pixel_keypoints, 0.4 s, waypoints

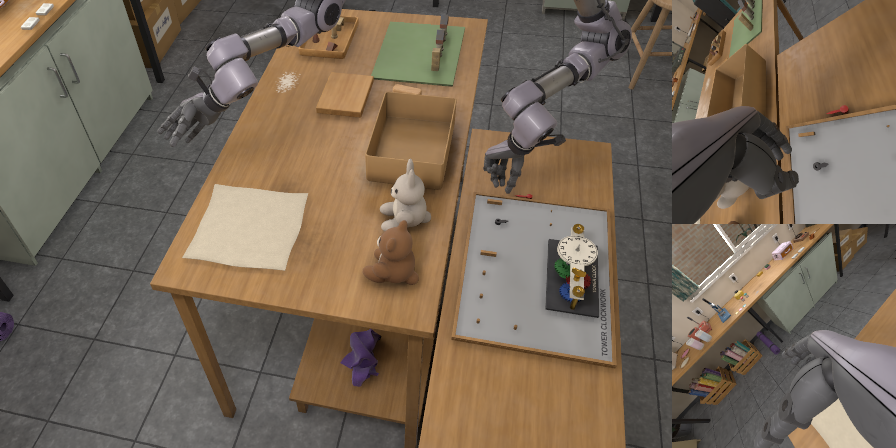R -389 -204 1502, -61 79 0, -40 -31 86, 96, tips 15 -12 123, 26 105 124, 5 106 125, -16 106 122, -40 102 103. L 428 -100 1636, -4 89 45, 30 44 -85, 24, tips 15 -27 124, 22 -67 125, 5 -67 125, -11 -40 66, -27 -37 60. Base. Camera 1305, -6 -67 -74

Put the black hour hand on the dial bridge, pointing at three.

R365308499337376499330362499t500500500 L674373499671446497661435501t500500500i500500501m500500500r500500500l500500500 B491499489
